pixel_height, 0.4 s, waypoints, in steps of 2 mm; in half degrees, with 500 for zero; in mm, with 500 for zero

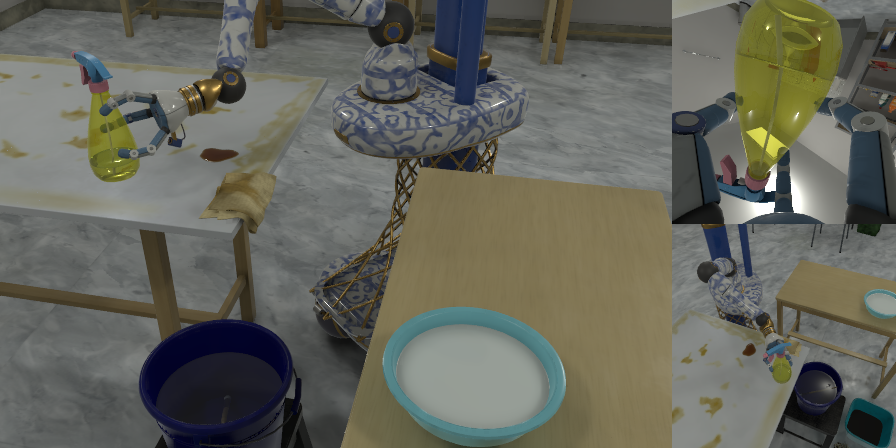R -436 586 1225, -82 14 -55, 50 -27 -82, 87, tips 0 -59 146, 40 23 146, -43 24 147. Camera 1608, -1 55 84, 100 1 0

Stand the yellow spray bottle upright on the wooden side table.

R123131512500496500485t500520498i492486498m504489499
